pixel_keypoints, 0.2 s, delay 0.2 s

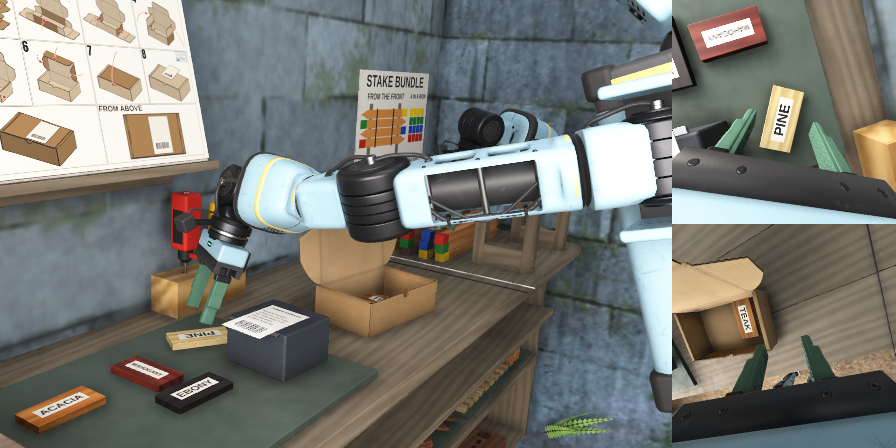R 226 -2 1384, -31 92 23, 63 2 77, 45. L -223 138 1101, -35 93 7, -45 -24 86, 70. Base. Camera 466, 6 -97 -23

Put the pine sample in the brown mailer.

R627416500 L390559509358644508372675509 B500500500
